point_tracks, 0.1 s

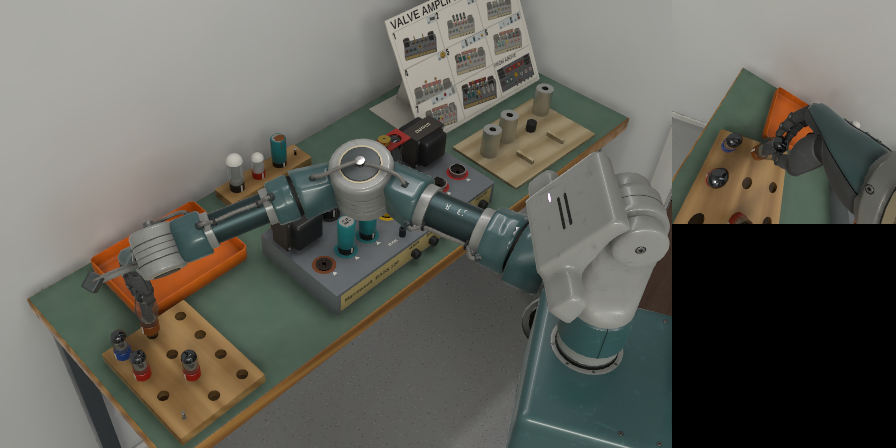R -330 122 1362, 1 71 71, -54 -59 60, 21, tips 15 29 124, 25 66 125, 6 65 125, -9 40 61, -21 40 55. Base. Camera 1175, 0 -71 -70
0: (130.0, 245.8, 1.277)
1: (148.1, 301.6, 1.349)
2: (138.5, 286.2, 1.374)
3: (0.015, 0.029, 0.124)
4: (0.025, 0.066, 0.125)
5: (0.006, 0.065, 0.125)
6: (-0.009, 0.040, 0.061)
7: (-0.021, 0.040, 0.055)
base: (0.000, 0.000, 0.000)

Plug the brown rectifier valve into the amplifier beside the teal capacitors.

0: (141.1, 227.9, 1.263)
1: (157.7, 282.0, 1.341)
2: (149.9, 273.1, 1.355)
3: (0.018, 0.059, 0.112)
4: (0.022, 0.049, 0.120)
5: (0.006, 0.049, 0.119)
6: (-0.009, 0.040, 0.058)
7: (-0.021, 0.040, 0.053)
